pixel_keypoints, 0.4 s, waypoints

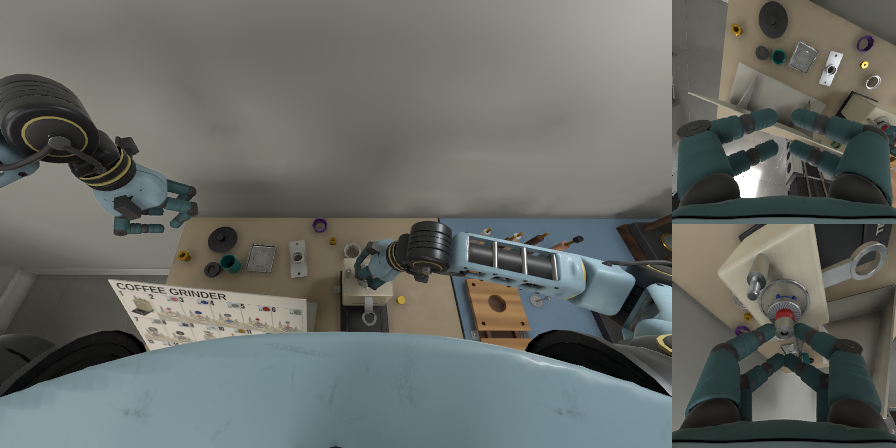R 70 103 599, -37 29 88, -39 81 -44, 15, tips 18 -15 131, 19 16 131, -19 6 128, -19 -6 128. L -299 -4 452, 0 47 88, 94 -30 16, 11, tips 19 14 109, 19 -13 109, -19 -13 109, -19 13 109. Base. Head 0 62. Camera 1524, 0 -47 -88

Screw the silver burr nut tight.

R550554490532554498526563512t500511495i500483493m500493497r500507497 L287434499344493499330498501t500500499i500500500m500500500r500500500 B500500500 E500500
